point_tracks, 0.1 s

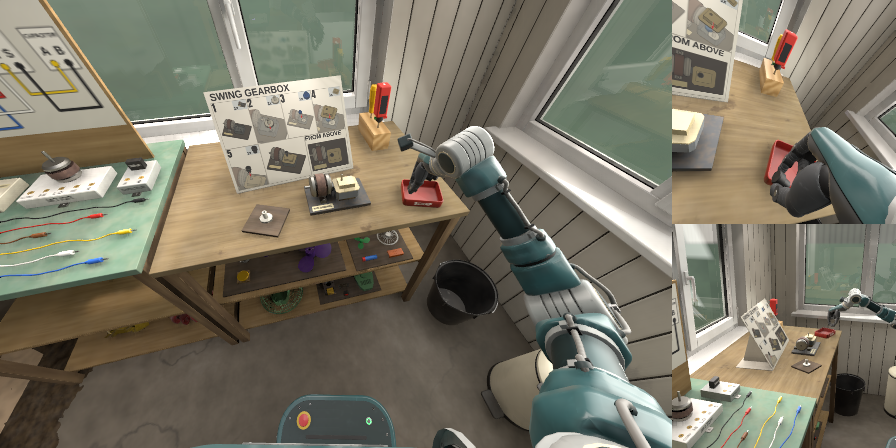R 212 -107 636, -16 55 82, 25 -78 58, 7, tips 15 31 124, 16 60 125, 7 45 63, -11 43 56, -22 42 51. Base. Camera 1272, 0 -65 -76
0: (433.6, 149.0, 0.538)
1: (411.0, 187.7, 0.628)
2: (411.6, 181.1, 0.644)
3: (0.015, 0.031, 0.124)
4: (0.016, 0.060, 0.125)
5: (0.007, 0.045, 0.063)
6: (-0.011, 0.043, 0.056)
7: (-0.022, 0.042, 0.051)
base: (0.000, 0.000, 0.000)

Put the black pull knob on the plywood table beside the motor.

0: (410.2, 153.7, 0.546)
1: (394.4, 191.8, 0.637)
2: (394.2, 186.8, 0.649)
3: (0.016, 0.042, 0.121)
4: (0.018, 0.050, 0.122)
6: (-0.010, 0.043, 0.056)
7: (-0.021, 0.041, 0.052)
